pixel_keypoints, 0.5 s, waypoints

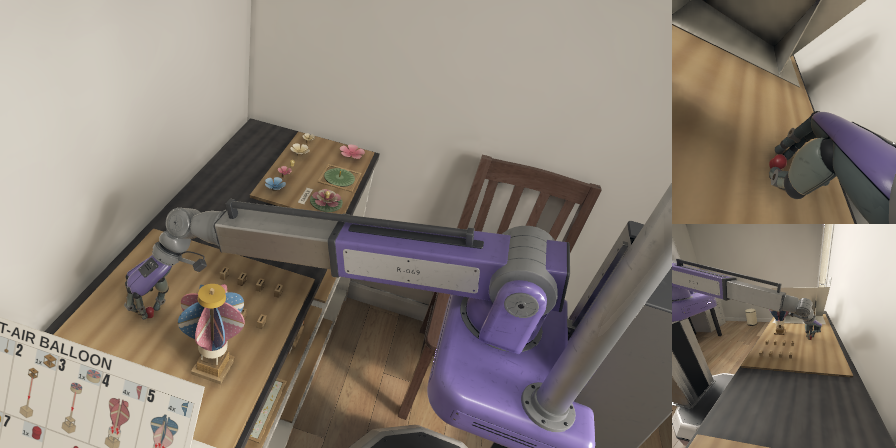R -435 198 1246, -13 77 63, -75 34 -57, 19, tips 15 31 122, 23 65 123, 6 66 123, -9 32 78, -19 32 70. Base. Camera 1026, 13 -77 -63

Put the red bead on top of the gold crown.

R309571500318622496310627504t501509497i499496499m500494499r500499497l501500498 B500500500
